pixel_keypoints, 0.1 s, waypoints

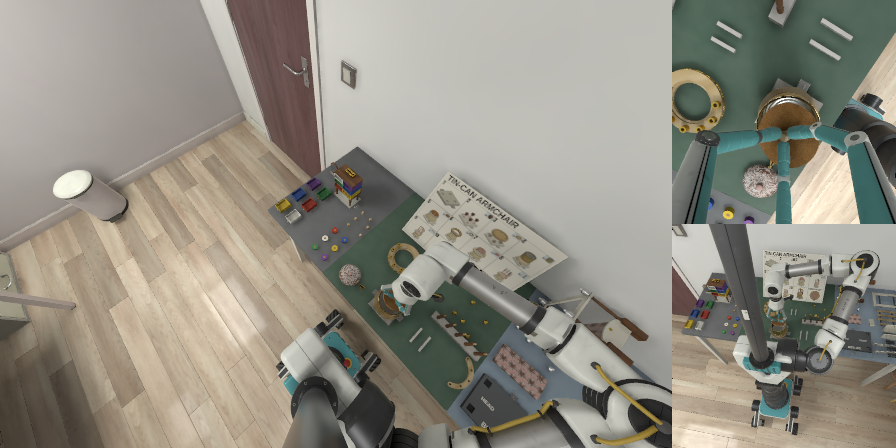R 202 246 807, 3 42 90, -75 60 -26, 8, tips 0 -10 198, 9 5 198, -9 5 198. Base. Camera 1778, 0 -45 -89

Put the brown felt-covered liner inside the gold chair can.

R565602538559608531555613534t500505499i492497497m507496497 B500500500
